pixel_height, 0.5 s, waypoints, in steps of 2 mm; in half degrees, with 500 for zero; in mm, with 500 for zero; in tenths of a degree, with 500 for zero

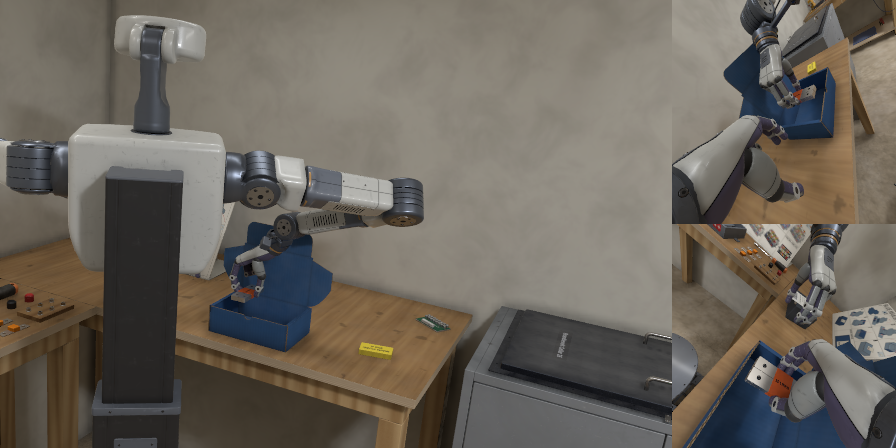R -168 666 1735, 0 100 1, -93 0 38, 36, tips 15 20 124, 24 71 125, 7 72 125, -10 42 56, -22 42 51. L -349 651 1765, 20 98 5, -96 21 -20, 70, tips 15 -5 125, 24 -89 125, 6 -89 125, -10 -40 66, -21 -39 60. Base. Camera 1630, 3 26 97, 99 -10 0

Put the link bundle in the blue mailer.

R247314446500500500485t503529492i498485496m499486495r499501499l500500500 L180274489500500500501t500500500i500500500m500500500r500500500l500500500 B500500500
